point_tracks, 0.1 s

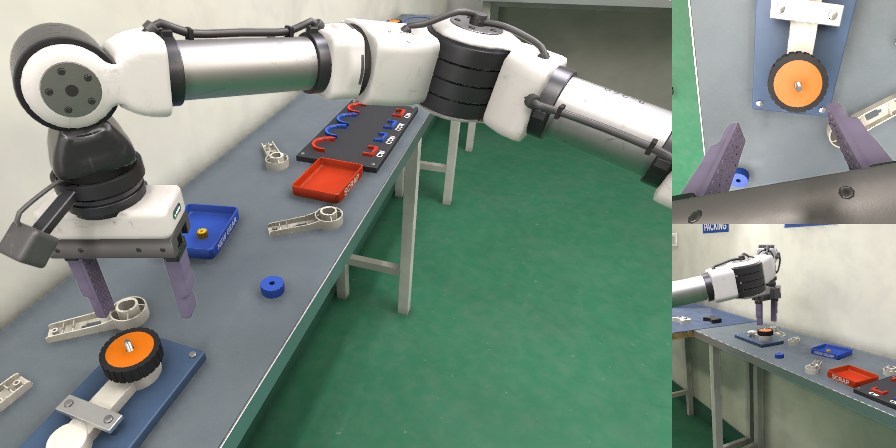R -188 77 486, 4 82 57, -100 1 5, 73. Camera 424, -3 -82 -56
0: (106.9, 197.3, 0.418)
1: (190.0, 301.7, 0.483)
2: (97.0, 301.6, 0.488)

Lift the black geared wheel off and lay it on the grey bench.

0: (88.1, 236.1, 0.418)
1: (173.1, 335.5, 0.484)
2: (80.0, 334.6, 0.488)
